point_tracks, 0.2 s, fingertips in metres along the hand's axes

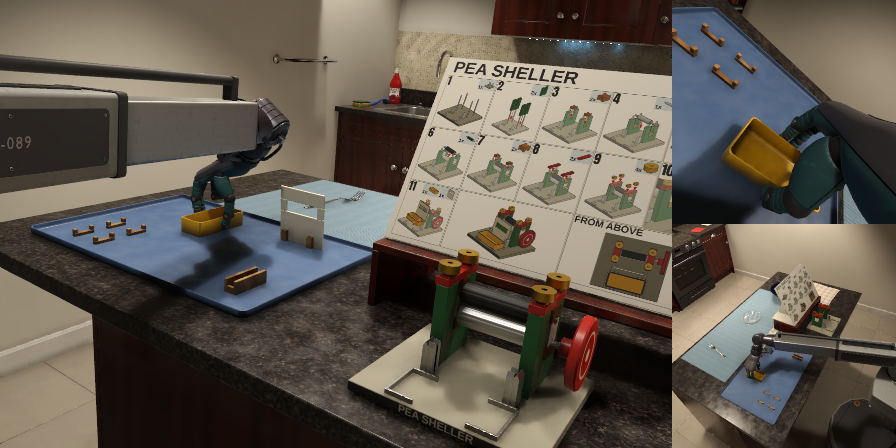R -243 -14 1210, -8 95 29, -82 -23 52, 49, tips 15 14 122, 24 78 123, 7 78 123, -8 29 71, -16 29 62. Base. Camera 381, 7 -95 -29
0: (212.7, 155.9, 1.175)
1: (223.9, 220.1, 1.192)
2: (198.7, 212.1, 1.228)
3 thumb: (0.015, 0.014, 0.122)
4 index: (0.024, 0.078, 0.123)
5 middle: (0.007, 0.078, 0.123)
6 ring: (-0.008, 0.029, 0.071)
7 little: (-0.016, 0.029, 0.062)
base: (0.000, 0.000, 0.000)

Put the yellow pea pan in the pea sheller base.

0: (215.2, 142.6, 1.152)
1: (223.1, 207.6, 1.171)
2: (204.4, 201.2, 1.203)
3 thumb: (0.016, 0.028, 0.120)
4 index: (0.024, 0.070, 0.122)
5 middle: (0.006, 0.069, 0.121)
6 ring: (-0.008, 0.029, 0.068)
7 little: (-0.015, 0.030, 0.064)
